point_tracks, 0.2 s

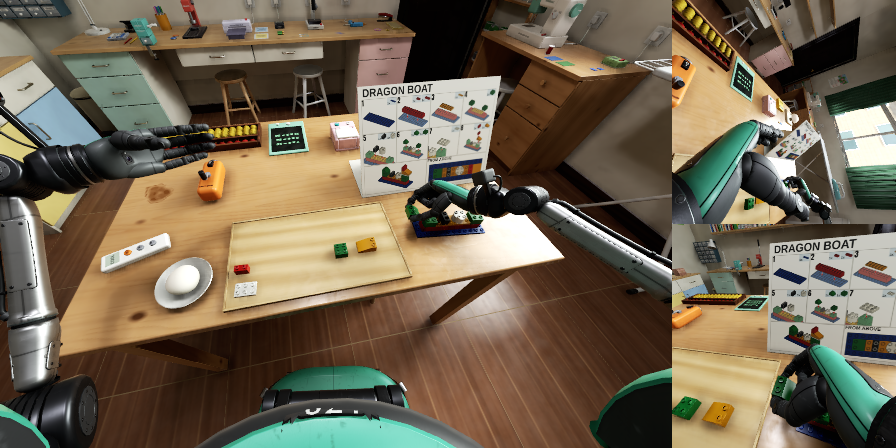R 193 -32 566, -64 51 58, -9 -80 60, 15, tips 16 26 124, 15 67 125, 6 46 62, -10 43 55, -22 42 50. L -255 -148 379, 99 -10 -8, -2 51 -86, 96, tips 15 12 123, 21 -106 124, 4 -106 125, -13 -107 122, -28 -104 102. Base. Head -2 44. Camera 512, 0 -61 -79
0: (456.7, 181.1, 0.497)
1: (413.6, 215.7, 0.555)
2: (409.4, 205.1, 0.577)
3: (0.016, 0.026, 0.124)
4: (0.015, 0.067, 0.125)
5: (0.006, 0.046, 0.062)
6: (-0.010, 0.043, 0.055)
7: (-0.022, 0.042, 0.050)
10: (119.5, 144.6, 0.388)
11: (160.9, 142.7, 0.329)
12: (202.5, 130.3, 0.429)
13: (0.015, 0.012, 0.123)
14: (0.021, -0.106, 0.124)
15: (0.004, -0.106, 0.125)
16: (-0.013, -0.107, 0.122)
17: (-0.028, -0.104, 0.102)
base: (0.000, 0.000, 0.000)
head: (-0.033, 0.774)

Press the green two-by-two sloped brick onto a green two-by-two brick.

0: (473.6, 180.0, 0.501)
1: (427.9, 212.2, 0.564)
2: (425.3, 206.2, 0.576)
3: (0.017, 0.042, 0.119)
4: (0.018, 0.051, 0.120)
6: (-0.011, 0.043, 0.055)
10: (119.6, 144.6, 0.389)
11: (160.9, 142.7, 0.329)
12: (202.5, 130.3, 0.429)
